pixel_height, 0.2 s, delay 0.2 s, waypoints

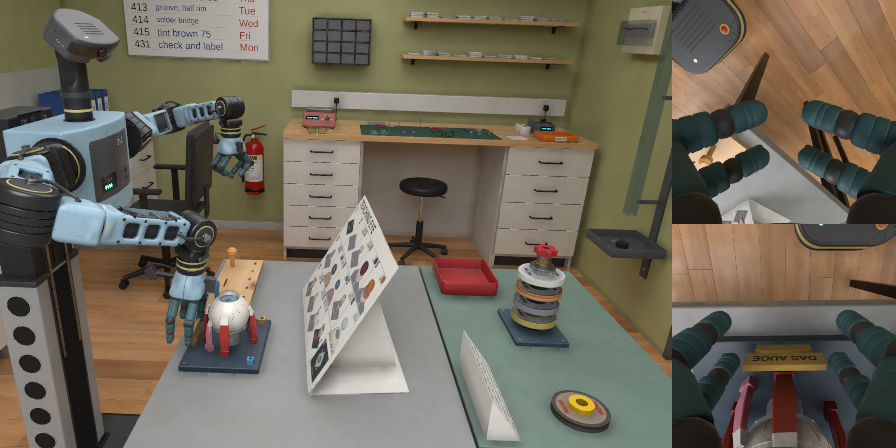R -299 591 959, -14 99 1, 2 -1 100, 75, tips 19 -46 131, 19 45 131, -19 45 131, -19 -45 131. L -310 436 1574, 0 100 0, 66 0 75, 20, tips 19 18 109, 19 -18 109, -19 -18 109, -19 18 109. Base. Camera 638, 1 34 94, 100 -3 0

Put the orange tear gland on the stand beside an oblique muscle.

R186302090500501500477t500513500i500488500m500489500r500512500 L232178202500500500501t500499500i500500500m500500500r500499500 B499501500
